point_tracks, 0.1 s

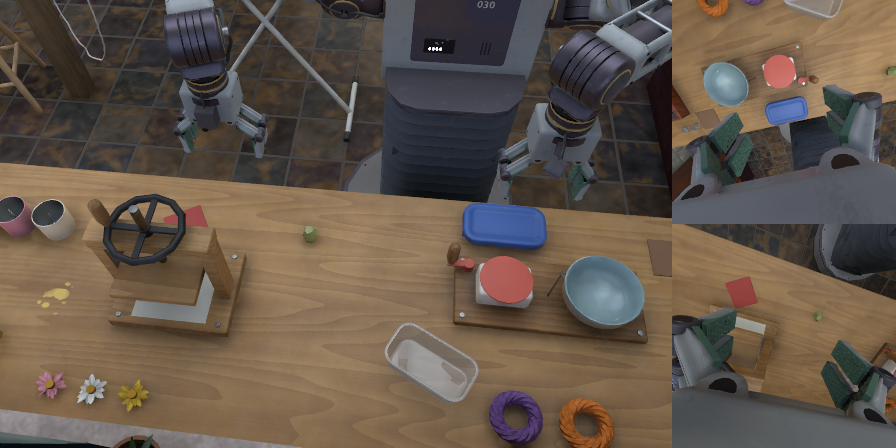R -191 -139 1009, 3 53 84, 99 9 -10, 112. L 316 -63 900, 2 54 84, -100 -5 6, 99. Camera 1913, -3 -53 -84
0: (210.9, 93.4, 0.907)
1: (189.2, 140.4, 1.015)
2: (262.8, 146.1, 1.002)
10: (561.9, 130.5, 0.799)
11: (499.4, 180.9, 0.903)
12: (577.0, 184.1, 0.896)

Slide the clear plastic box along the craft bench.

0: (210.8, 93.9, 0.907)
1: (189.0, 140.9, 1.015)
2: (262.6, 146.5, 1.002)
10: (544.6, 160.0, 0.816)
11: (490.3, 211.4, 0.913)
12: (553.0, 205.8, 0.919)
